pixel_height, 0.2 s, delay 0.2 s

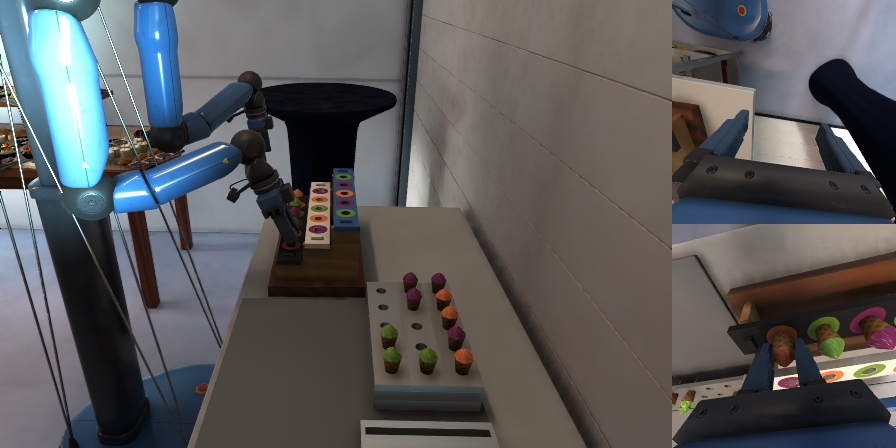R -96 516 1009, 39 92 0, 1 0 100, 31. L -227 490 1535, 15 99 0, 2 -1 100, 94. Base. Camera 638, 1 44 90, 100 -1 0

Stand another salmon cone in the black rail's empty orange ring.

R290233122500500500512 L263152148 B500500500
